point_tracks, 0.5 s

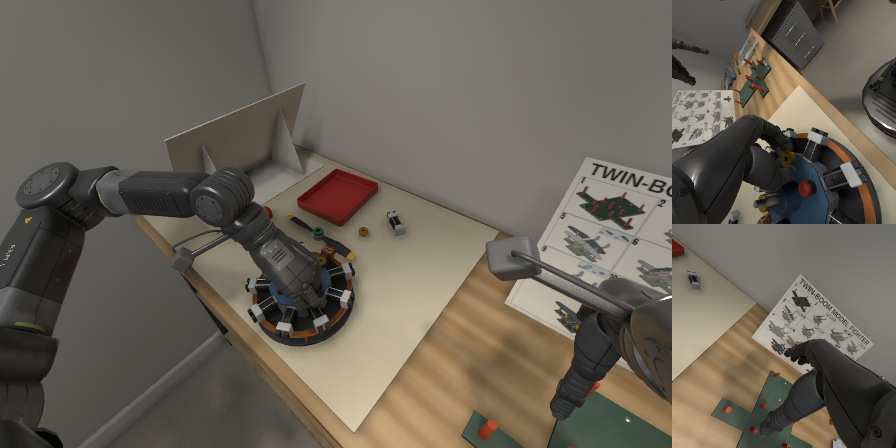R 245 134 304, 8 73 68, 67 -54 51, 96, tips 15 -12 123, 21 106 124, 4 106 125, -13 107 122, -28 104 102. L -67 130 544, 17 57 81, -73 -48 49, 19, tips 16 -29 125, 24 -63 126, 6 -63 126, -10 -40 66, -21 -39 60. Base. Camera 1398, -8 -73 -68
0: (654.4, 285.7, 0.223)
1: (561.5, 404.5, 0.275)
2: (591.6, 315.8, 0.334)
3: (0.015, -0.012, 0.123)
4: (0.021, 0.106, 0.124)
5: (0.004, 0.106, 0.125)
6: (-0.013, 0.107, 0.122)
7: (-0.028, 0.104, 0.102)
10: (276.5, 265.1, 0.447)
11: (290.9, 288.8, 0.554)
12: (305.4, 301.9, 0.534)
13: (0.016, -0.029, 0.125)
14: (0.024, -0.063, 0.126)
15: (0.006, -0.063, 0.126)
16: (-0.010, -0.040, 0.066)
17: (-0.021, -0.039, 0.060)
base: (0.000, 0.000, 0.000)

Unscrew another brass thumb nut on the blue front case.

0: (654.8, 286.3, 0.223)
1: (561.6, 405.0, 0.274)
2: (591.8, 316.1, 0.333)
10: (281.4, 266.7, 0.445)
11: (292.1, 294.3, 0.547)
12: (303.5, 297.1, 0.542)
13: (0.016, -0.040, 0.122)
14: (0.023, -0.057, 0.124)
15: (0.006, -0.059, 0.124)
16: (-0.010, -0.040, 0.062)
17: (-0.020, -0.040, 0.056)
